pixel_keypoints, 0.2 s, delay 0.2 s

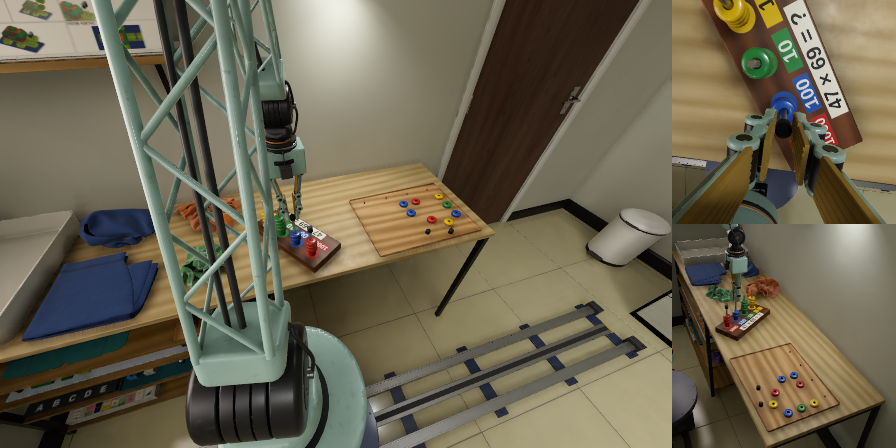R -149 -39 826, 0 72 69, 96 -21 21, 18. Base. Head -108 44. Camera 727, 0 -72 -69

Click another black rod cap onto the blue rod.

R450440506452484508459483503
